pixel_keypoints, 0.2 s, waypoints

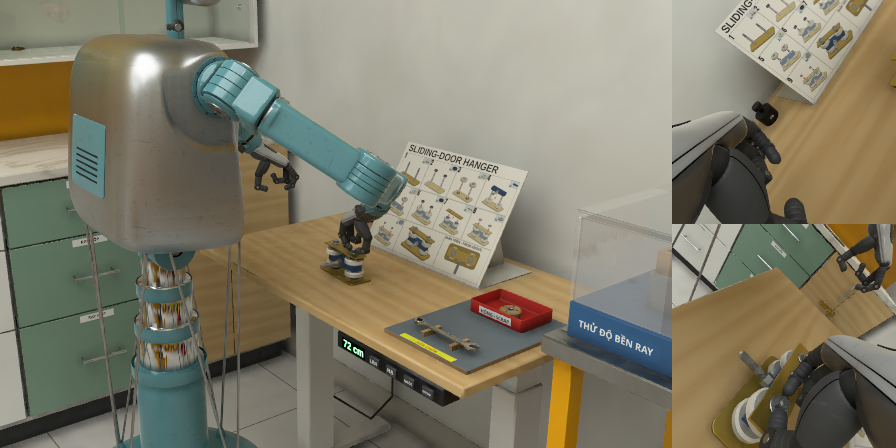R 46 71 2012, 1 95 30, -60 -24 76, 8, tips 18 30 106, 18 64 108, 6 44 74. L -162 -86 2256, 0 95 31, -96 9 -27, 27, tips 16 -18 106, 17 -76 107, 6 -44 74. Base. Camera 749, 0 -95 -31

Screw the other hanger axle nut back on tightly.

R517471501521543504513541498t500499500i500500500m500499500 L438386500t500500500i500499500m500500500 B500500500
